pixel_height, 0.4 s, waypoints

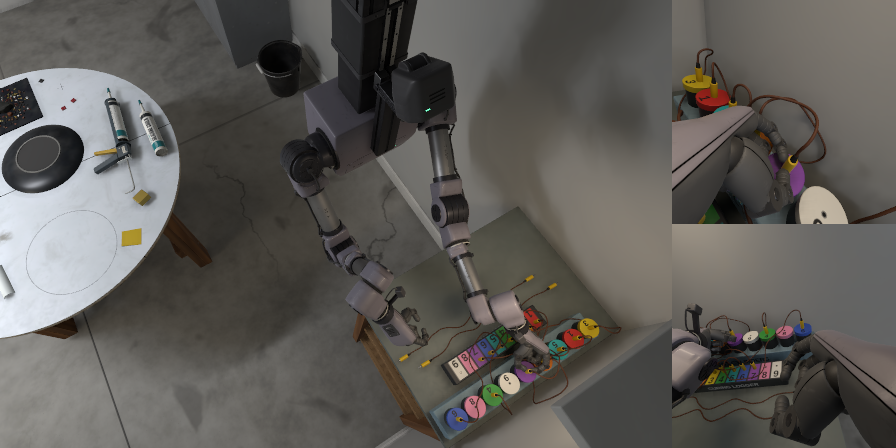R 230 1161 178, 65 70 28, 28 12 -95, 9, tips 15 30 108, 22 63 109, 5 44 74, -11 40 66, -27 37 60. L 542 1247 58, -11 64 -76, -99 -13 4, 0, tips 13 -35 110, 22 -55 108, 5 -45 63, -12 -43 55, -28 -40 51. Base. Camera 1367, -1 92 38, 100 1 0

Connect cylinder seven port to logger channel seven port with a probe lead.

R420323205500500500501t500500500i500500500m500500500r500501499l500500500 L526371115501500500500t507472481i498522483m500500500r500500501l500500500
